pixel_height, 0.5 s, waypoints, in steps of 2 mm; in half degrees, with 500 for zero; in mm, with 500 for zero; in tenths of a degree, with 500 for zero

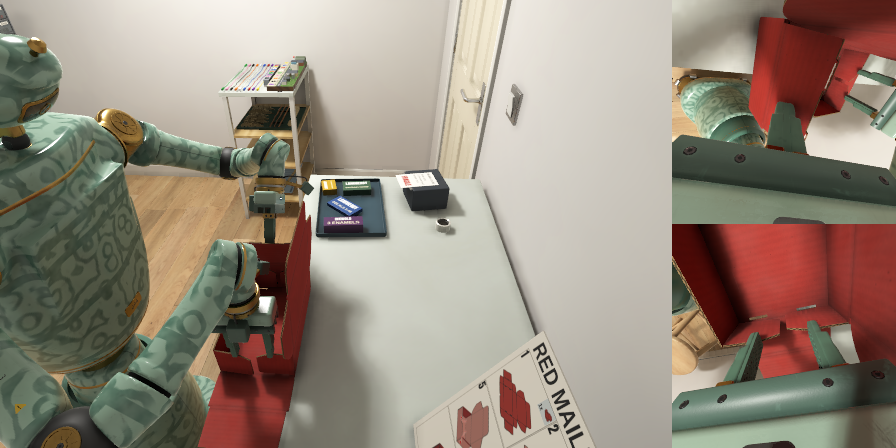R -173 633 464, 1 100 -1, 100 -1 -6, 55. L -167 588 712, -4 82 -57, -5 -57 -82, 0. Base. Camera 1552, -2 60 80, 100 3 0

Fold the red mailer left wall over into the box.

R253353453500500502502 L270247480500502500540 B500499500
